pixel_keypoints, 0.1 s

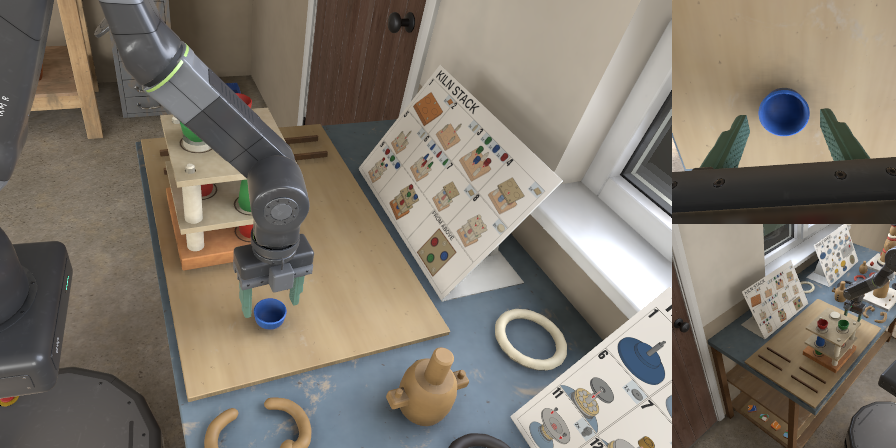R -105 126 835, -13 74 66, 91 -19 38, 70. Base. Camera 724, 13 -74 -66

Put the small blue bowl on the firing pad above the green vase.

R438538502 B500500500
